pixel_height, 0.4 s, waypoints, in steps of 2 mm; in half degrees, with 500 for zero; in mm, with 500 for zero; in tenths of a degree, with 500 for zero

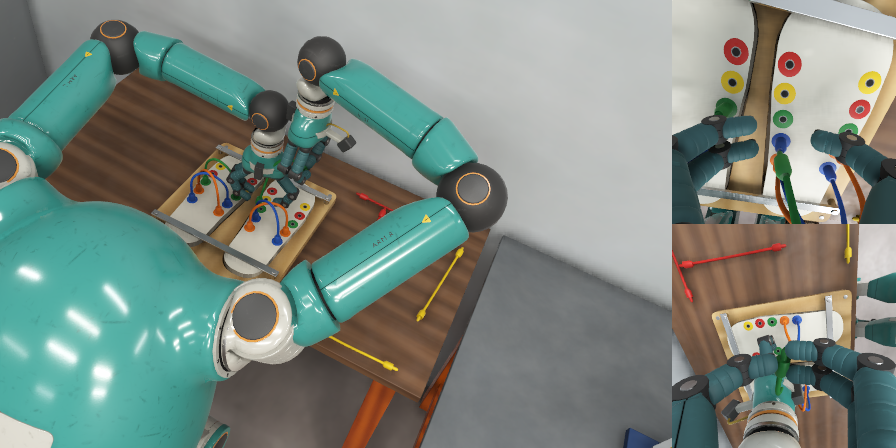R 58 753 744, 0 100 0, -54 0 -84, 5, tips 0 -13 130, 12 9 131, -12 9 130. L -12 915 810, 0 100 0, 96 0 -29, 43, tips 0 31 130, 12 -30 130, -12 -29 130. Base. Camera 1752, 12 76 64, 99 -15 0

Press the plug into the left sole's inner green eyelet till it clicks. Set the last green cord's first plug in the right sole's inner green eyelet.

R332158517489485489495t500506497i500495497m500494497 L265185429501495501499t500499499i500500501m500499500 B500500500
